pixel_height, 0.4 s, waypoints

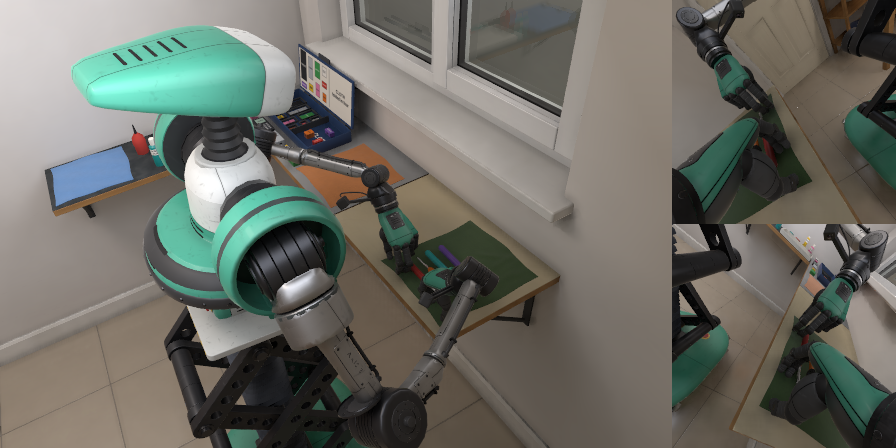R 129 940 787, 0 100 2, -44 -2 90, 40, tips 15 19 124, 24 74 125, 6 74 125, -10 40 66, -21 39 59. L 50 939 942, 0 100 -1, -44 1 90, 40, tips 14 -20 124, 24 -74 125, 7 -74 125, -10 -40 66, -21 -40 60. Base. Camera 956, -7 65 76, 99 10 0

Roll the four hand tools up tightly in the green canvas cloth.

R435309011500500500499t500499500i500500500m500499500r500500500l499500500 L394262015t500499500i500500500m500501500r500500500l500500500 B500500500
